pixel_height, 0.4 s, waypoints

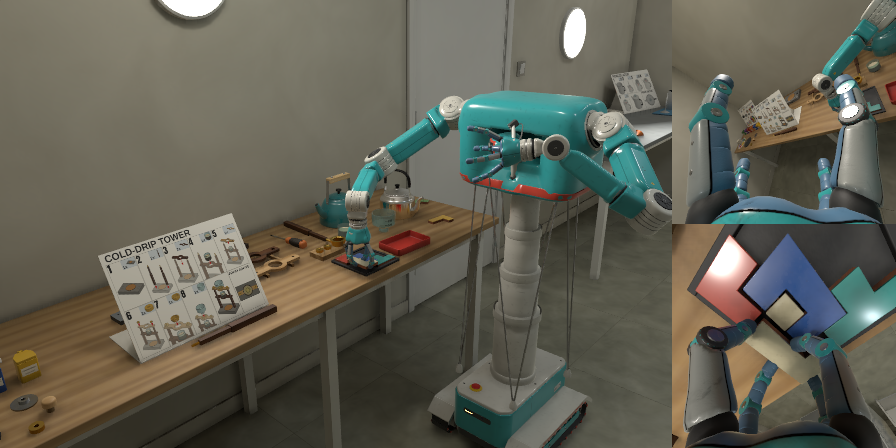R 42 827 1803, 0 100 2, 70 1 -72, 83, tips 0 -46 123, 18 0 123, 0 50 123, -18 0 123. L 363 418 1587, -93 14 34, 34 1 94, 126, tips 0 73 123, 73 0 123, 0 -73 123, -73 0 123. Base. Camera 864, -2 36 93, 100 4 0

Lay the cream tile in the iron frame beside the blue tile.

R358260036500500500485t500517497i479502490m500473496r520502490 L473153446500500500500 B500500500
